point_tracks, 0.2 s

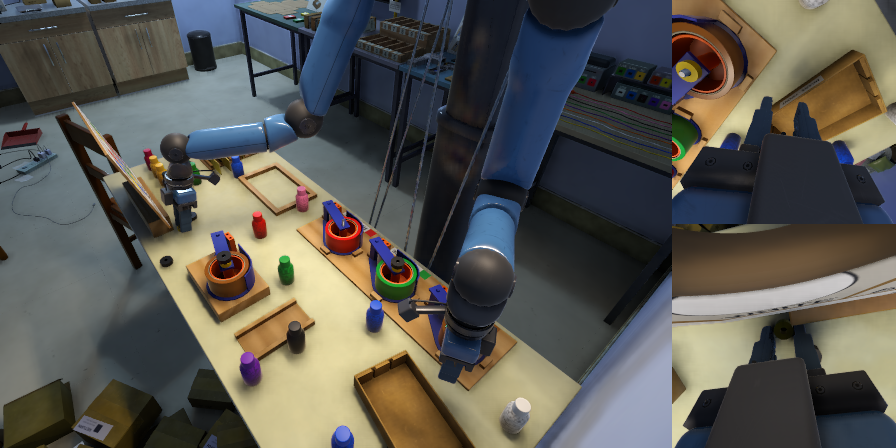R -421 0 1045, -15 82 55, -62 -51 59, 26. L 193 239 643, 0 76 65, -37 61 -70, 29. Base. Camera 694, 0 -75 -66
0: (179.1, 184.7, 0.979)
1: (185.6, 227.2, 1.031)
2: (179.2, 218.7, 1.059)
10: (464.7, 322.4, 0.565)
11: (446.7, 376.8, 0.626)
12: (451.3, 351.5, 0.660)
base: (0.000, 0.000, 0.000)

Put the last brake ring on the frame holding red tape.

0: (179.2, 184.7, 0.979)
1: (183.8, 224.8, 1.039)
2: (181.0, 221.0, 1.051)
10: (464.7, 322.4, 0.565)
11: (446.7, 376.9, 0.626)
12: (451.3, 351.5, 0.660)
